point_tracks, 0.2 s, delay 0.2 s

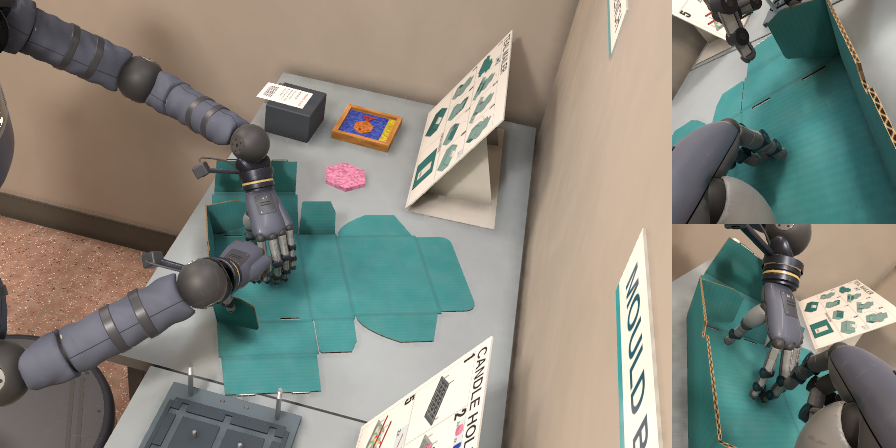R -160 100 1449, 4 52 85, 38 -80 46, 53, tips 15 -1 124, 15 90 125, 6 44 75, -10 40 66, -22 39 59. L -144 69 1607, -7 80 60, -41 -57 71, 96, tips 16 13 123, 20 -96 127, 5 -106 126, -12 -106 122, -28 -105 102. Base. Camera 1838, 11 -78 -62
0: (231.1, 246.7, 1.347)
1: (232.2, 299.1, 1.432)
2: (250.7, 263.8, 1.466)
3: (0.015, -0.001, 0.124)
4: (0.015, 0.090, 0.125)
5: (0.006, 0.044, 0.075)
6: (-0.010, 0.040, 0.066)
7: (-0.022, 0.039, 0.059)
10: (260.3, 208.1, 1.534)
11: (248.8, 241.1, 1.648)
12: (269.9, 277.9, 1.565)
13: (0.016, 0.013, 0.123)
14: (0.020, -0.096, 0.127)
15: (0.005, -0.106, 0.126)
16: (-0.012, -0.106, 0.122)
17: (-0.028, -0.105, 0.102)
base: (0.000, 0.000, 0.000)

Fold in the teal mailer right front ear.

0: (227.7, 227.7, 1.388)
1: (229.6, 278.2, 1.475)
2: (246.2, 247.2, 1.506)
3: (0.015, 0.006, 0.125)
6: (-0.010, 0.040, 0.067)
7: (-0.021, 0.039, 0.059)
10: (260.3, 222.1, 1.552)
11: (247.6, 251.5, 1.664)
12: (265.2, 287.4, 1.595)
13: (0.013, -0.004, 0.126)
14: (0.022, -0.096, 0.127)
15: (0.005, -0.090, 0.129)
16: (-0.013, -0.106, 0.122)
